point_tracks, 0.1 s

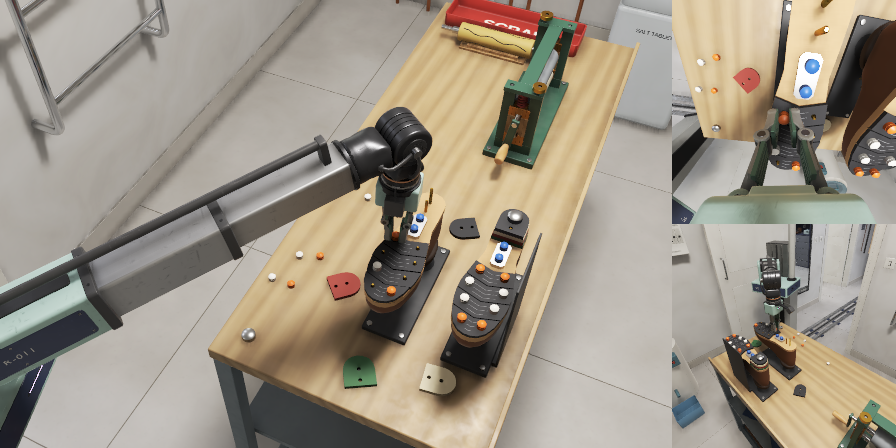R 107 13 1324, 2 65 76, 96 19 -18, 13. Base. Camera 1210, -1 -66 -75
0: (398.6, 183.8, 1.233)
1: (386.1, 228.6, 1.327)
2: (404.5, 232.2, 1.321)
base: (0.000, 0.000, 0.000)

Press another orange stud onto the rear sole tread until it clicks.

0: (397.8, 187.0, 1.242)
1: (389.1, 232.7, 1.334)
2: (400.0, 234.8, 1.330)
